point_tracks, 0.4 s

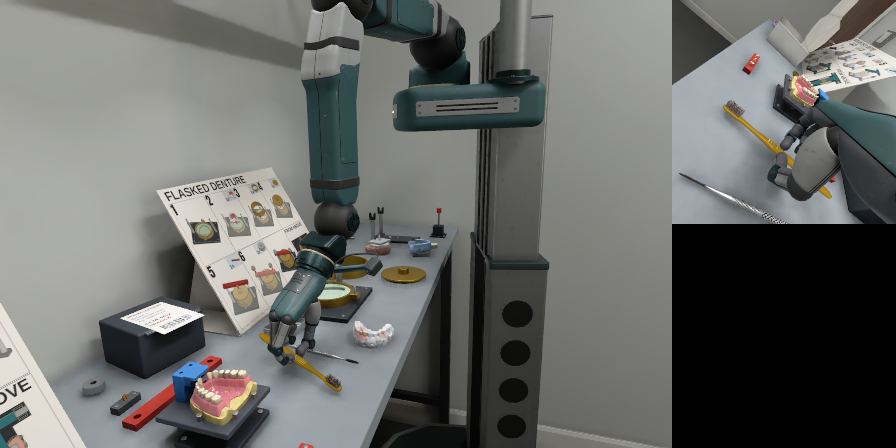R -66 209 664, -5 99 14, -59 8 -80, 1, tips 18 34 106, 18 57 109, 7 44 68. Base. Camera 364, -4 -98 -22
0: (295.2, 284.0, 0.647)
1: (296.4, 358.2, 0.672)
2: (287.2, 362.8, 0.655)
3: (0.018, 0.034, 0.106)
4: (0.018, 0.057, 0.109)
5: (0.007, 0.044, 0.068)
base: (0.000, 0.000, 0.000)

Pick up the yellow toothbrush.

0: (294.7, 280.6, 0.646)
1: (295.9, 355.1, 0.671)
2: (287.0, 359.5, 0.655)
3: (0.018, 0.043, 0.101)
4: (0.021, 0.044, 0.101)
5: (0.007, 0.044, 0.066)
